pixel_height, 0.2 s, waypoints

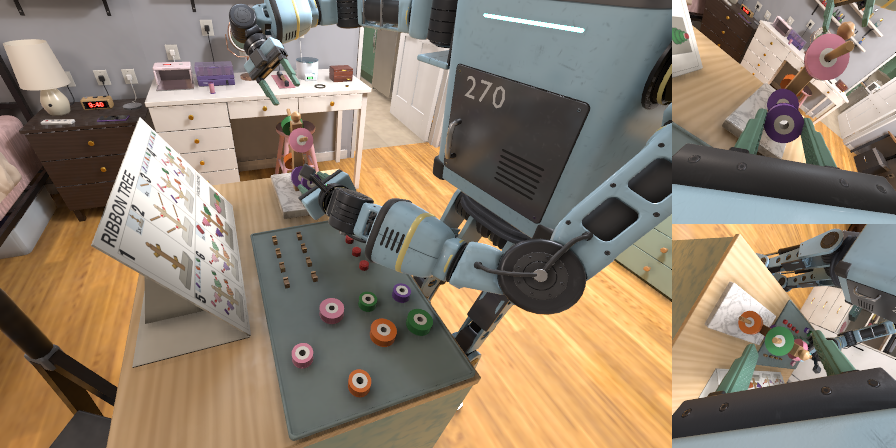R -130 269 910, 55 68 -49, 74 -67 -9, 72. L -43 406 664, -40 25 88, 78 -40 47, 45. Base. Camera 530, 2 62 78, 100 -4 0

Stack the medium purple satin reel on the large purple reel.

R284090261 L308179129500500500490 B500500500
